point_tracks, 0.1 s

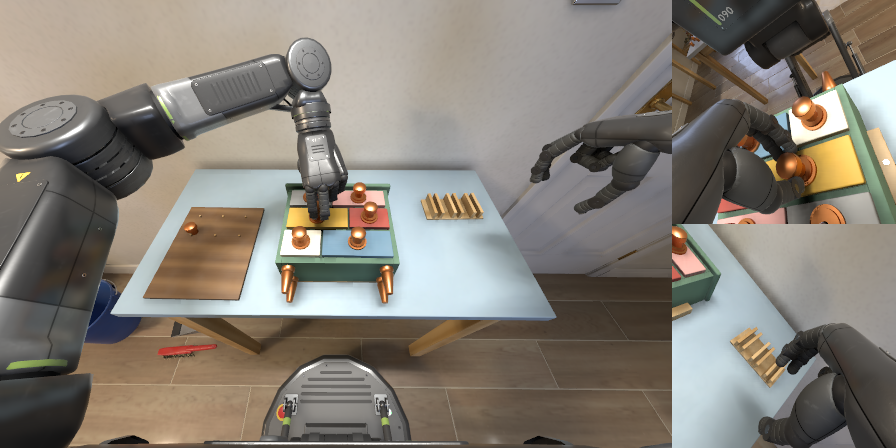R 344 -54 340, 0 60 80, -33 -75 57, 55, tips 15 12 125, 24 81 125, 6 82 125, -10 40 66, -22 39 59. L -38 -36 445, 0 60 80, -24 -78 58, 23, tips 16 -27 125, 24 -65 126, 6 -66 126, -10 -43 56, -22 -42 51. Base. Head 0 46. Camera 469, 0 -60 -80
0: (649.6, 107.4, 0.245)
1: (585.2, 205.0, 0.319)
2: (540.5, 172.4, 0.361)
3: (0.015, 0.012, 0.125)
4: (0.024, 0.081, 0.125)
5: (0.006, 0.082, 0.125)
6: (-0.010, 0.040, 0.066)
7: (-0.022, 0.039, 0.059)
10: (310.0, 153.3, 0.349)
11: (313.7, 196.9, 0.458)
12: (317.7, 212.8, 0.432)
13: (0.016, -0.027, 0.125)
14: (0.024, -0.065, 0.126)
15: (0.006, -0.066, 0.126)
16: (-0.010, -0.043, 0.056)
17: (-0.022, -0.042, 0.051)
base: (0.000, 0.000, 0.000)
head: (0.001, 0.800)

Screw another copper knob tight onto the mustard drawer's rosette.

0: (649.5, 107.4, 0.245)
1: (585.4, 205.0, 0.319)
2: (540.5, 172.4, 0.362)
3: (0.015, 0.011, 0.125)
7: (-0.021, 0.039, 0.059)
10: (310.5, 153.4, 0.349)
11: (310.3, 197.5, 0.457)
12: (321.8, 212.4, 0.433)
13: (0.016, -0.026, 0.125)
14: (0.024, -0.067, 0.126)
15: (0.006, -0.068, 0.126)
16: (-0.011, -0.042, 0.057)
